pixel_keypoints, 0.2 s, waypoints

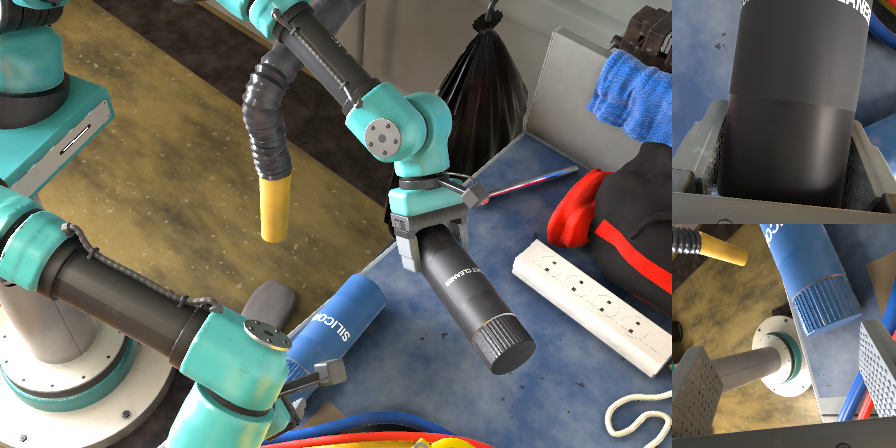R -82 181 888, 16 -9 98, 51 86 0, 94. L 142 44 1049, 17 96 22, -91 24 -34, 67. Camera 1762, 1 -63 -78

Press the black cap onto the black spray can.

R402761517404672522456786509 L594438498594569504635539505
